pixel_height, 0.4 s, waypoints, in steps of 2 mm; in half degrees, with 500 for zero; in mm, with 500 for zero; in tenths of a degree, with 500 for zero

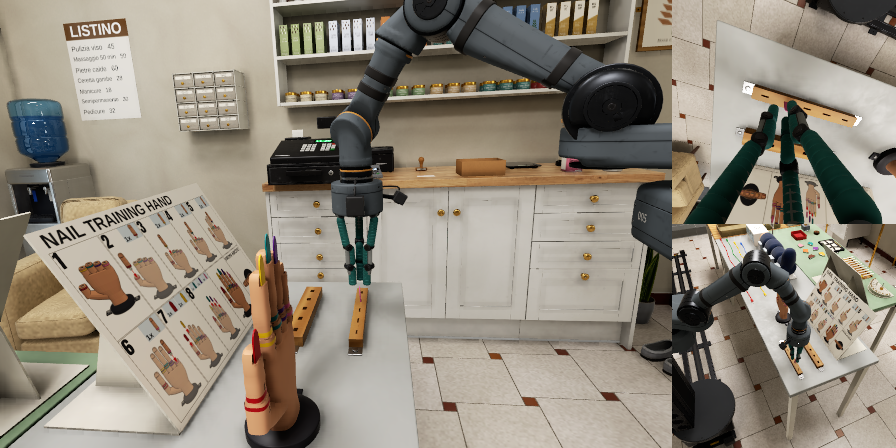R 36 299 741, 0 100 0, 80 0 -60, 18. Base. Camera 1127, -1 24 97, 100 4 0

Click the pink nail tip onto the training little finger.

R359284405500500500482 B500500500
